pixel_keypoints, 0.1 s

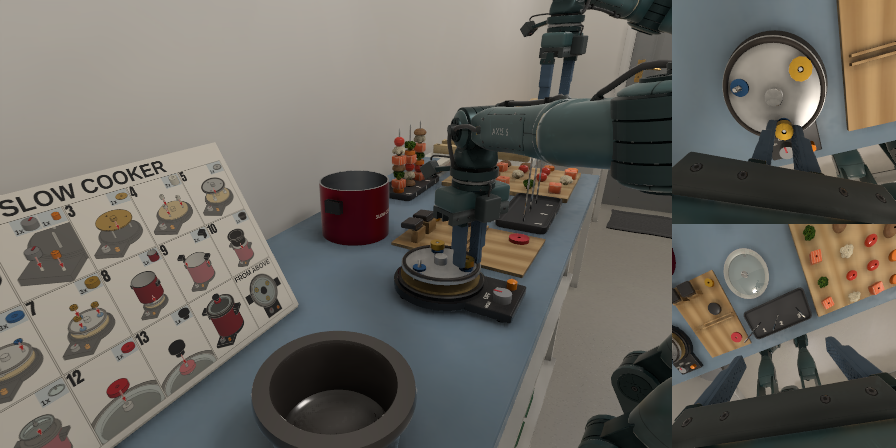R 479 -288 928, 4 92 38, 70 -30 65, 110. L 215 54 692, 4 93 37, 90 -20 38, 22. Base. Camera 399, -4 -92 -38

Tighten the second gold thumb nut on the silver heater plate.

R725214500 L635443501641547487618548515 B500500500
